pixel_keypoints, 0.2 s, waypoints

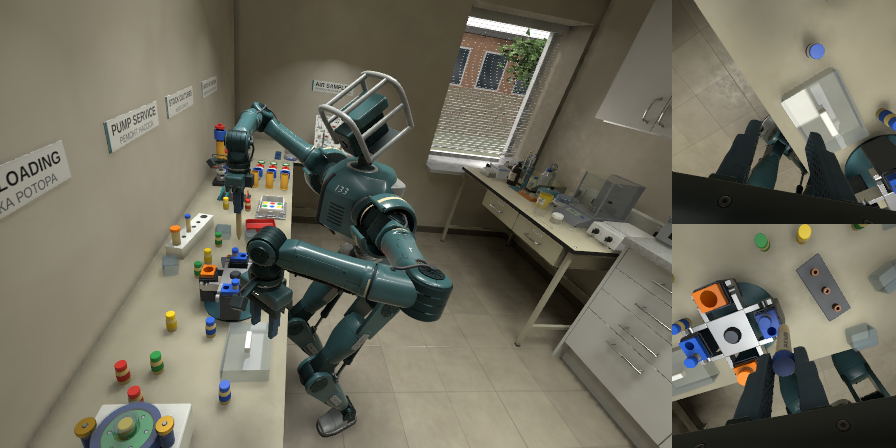R -306 -52 1008, -13 87 47, 0 -47 88, 20. L -157 221 702, -14 87 48, -79 -39 48, 44. Base. Camera 762, 14 -87 -48

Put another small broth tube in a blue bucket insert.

R406428482406486487408479479 L430586500418638500438661500 B500500500
